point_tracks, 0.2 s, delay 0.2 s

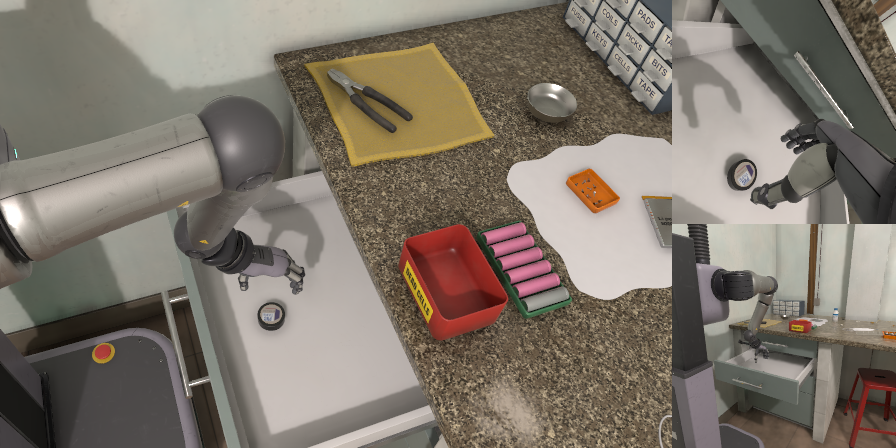R -111 96 1019, -8 60 80, 97 -13 19, 67, tips 13 -1 104, 18 79 106, 3 79 105, -11 80 103. Camera 1524, 7 -59 -81
0: (267.3, 239.0, 0.924)
1: (241.6, 284.8, 1.011)
2: (294.0, 277.2, 1.028)
3: (0.013, -0.001, 0.104)
4: (0.018, 0.079, 0.106)
5: (0.003, 0.079, 0.105)
6: (-0.011, 0.080, 0.103)

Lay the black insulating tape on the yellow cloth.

0: (267.3, 255.1, 0.942)
1: (242.9, 297.2, 1.032)
2: (294.4, 290.8, 1.046)
4: (0.018, 0.079, 0.105)
6: (-0.011, 0.080, 0.102)
